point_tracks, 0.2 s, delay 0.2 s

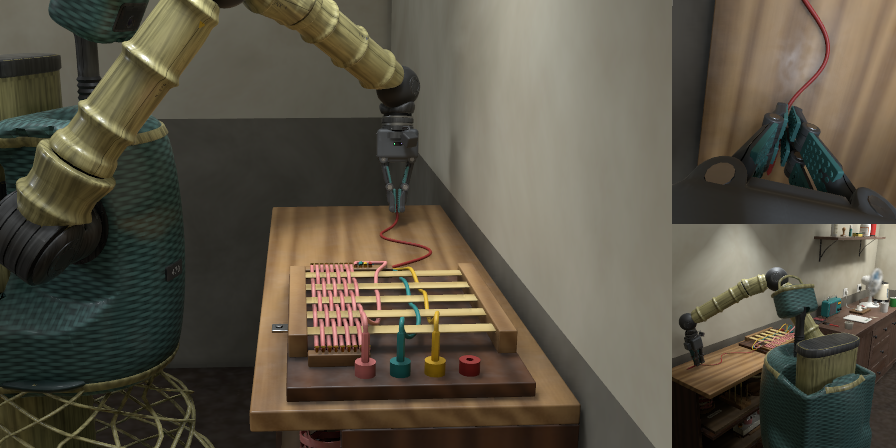R 121 -41 1677, 0 100 6, -100 -1 3, 4. Base. Camera 432, 0 -97 -26
0: (396.4, 142.2, 1.670)
1: (401.9, 202.7, 1.677)
2: (389.8, 202.6, 1.677)
base: (0.000, 0.000, 0.000)

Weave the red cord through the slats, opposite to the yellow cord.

0: (384.9, 129.6, 1.649)
1: (392.9, 190.5, 1.657)
2: (383.2, 191.1, 1.652)
